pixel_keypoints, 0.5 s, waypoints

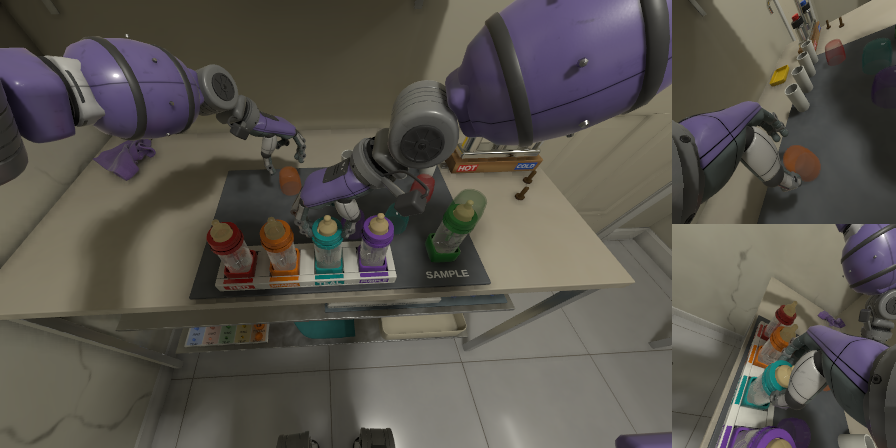R -14 10 423, 0 60 80, -98 -15 12, 44, tips 15 18 124, 25 76 125, 7 78 125, -10 43 56. L -122 -149 608, 0 60 80, -77 51 -39, 62, tips 15 -8 125, 24 -85 126, 6 -85 125, -10 -40 66. Base. Head -3 53. Camera 487, 0 -61 -80

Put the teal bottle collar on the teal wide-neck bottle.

R488428505504516495479501510t504523495i498490498m500488497r500499500 L440338500434419498464396503t500500500i500500500m500499500r500500500 B500500500
